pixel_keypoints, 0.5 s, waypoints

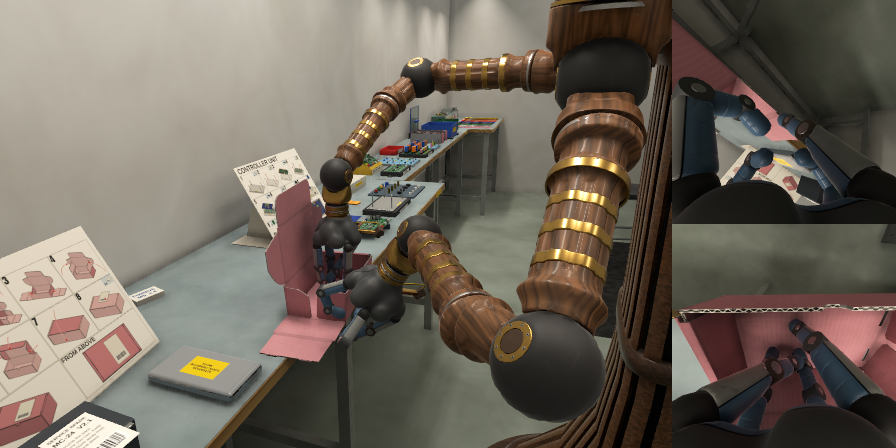R 6 149 1274, 2 96 29, -89 14 -42, 0, tips 0 27 161, 29 -6 189, -2 36 190, -29 4 189. L 19 234 1022, -48 75 47, 82 57 -8, 14, tips 0 0 179, 35 0 133, 0 -34 132, -34 0 132. Base. Camera 1362, -4 -95 -31

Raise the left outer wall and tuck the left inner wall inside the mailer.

R501525504506587506499590506t500501499i506500500m501499500r496498501 L534632536505688531495676530t500501500i500500500m500501501r500500500 B501500500
